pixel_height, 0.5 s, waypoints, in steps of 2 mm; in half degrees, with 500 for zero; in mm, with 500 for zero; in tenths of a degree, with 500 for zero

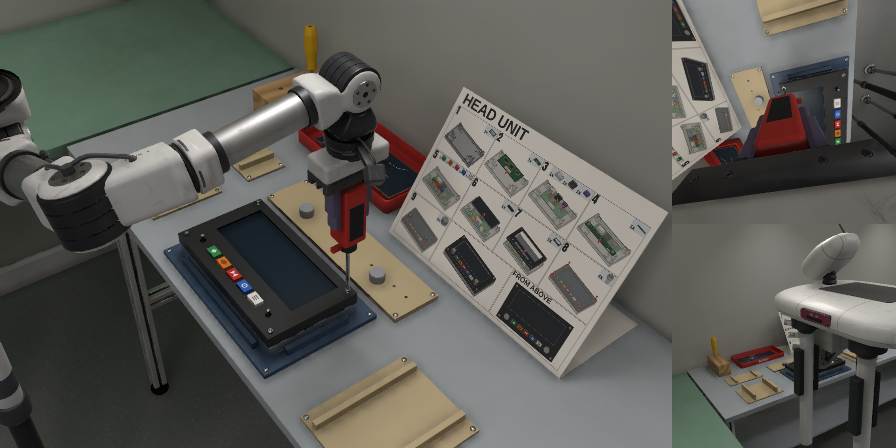R 24 732 875, 1 100 1, -81 1 -59, 42. Base. Camera 1804, 1 65 76, 100 -1 0

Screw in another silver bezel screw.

R347219530500500501490 B500500500
